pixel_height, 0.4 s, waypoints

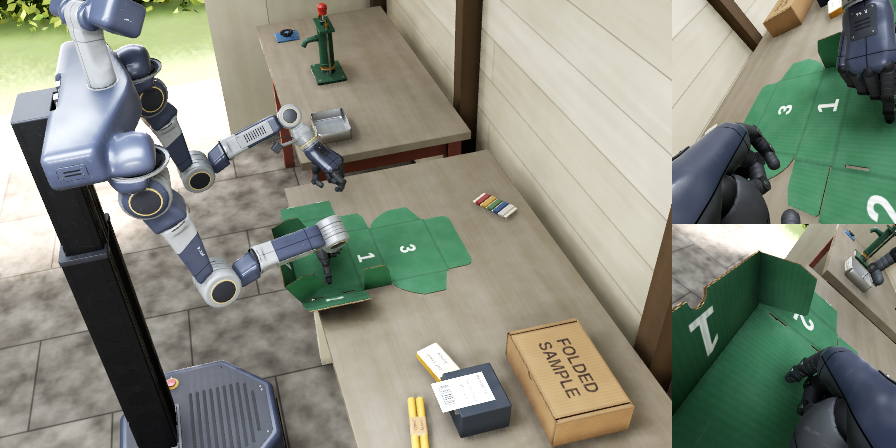R -132 1300 1452, 0 100 1, -19 -1 98, 65, tips 17 -9 122, 15 98 126, 6 44 74, -10 40 66, -21 39 60. L -114 1202 1664, 7 100 -5, -81 8 58, 26, tips 16 -19 107, 16 -76 107, 6 -44 73, -10 -41 65, -21 -39 59. Base. Camera 1314, -5 62 78, 100 8 0

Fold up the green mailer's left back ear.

R324268005496500500496t500501500i500494501m500500500r500500500l501500500 L340192095498517498502t500501499i500499500m500500502r500500501l500500501 B500500500
